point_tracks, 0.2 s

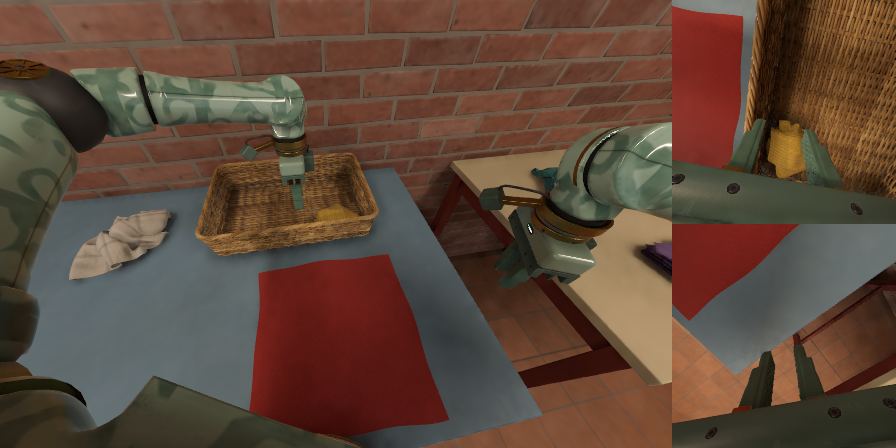R 288 83 380, 0 68 74, 25 -71 65, 23. L -91 -64 548, 1 73 68, -14 -68 72, 42. Base. Head 15 48. Camera 507, 0 -67 -74
0: (556.7, 224.5, 0.291)
1: (508.1, 283.3, 0.366)
2: (501.9, 261.6, 0.394)
10: (290.3, 150.1, 0.466)
11: (297.5, 189.6, 0.571)
12: (297.9, 204.5, 0.526)
base: (0.000, 0.000, 0.000)
head: (0.262, 0.838)

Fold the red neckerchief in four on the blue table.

0: (556.7, 224.9, 0.291)
1: (508.6, 285.7, 0.363)
2: (501.5, 260.3, 0.396)
10: (284.4, 148.1, 0.435)
11: (293.2, 188.1, 0.543)
12: (292.5, 205.0, 0.501)
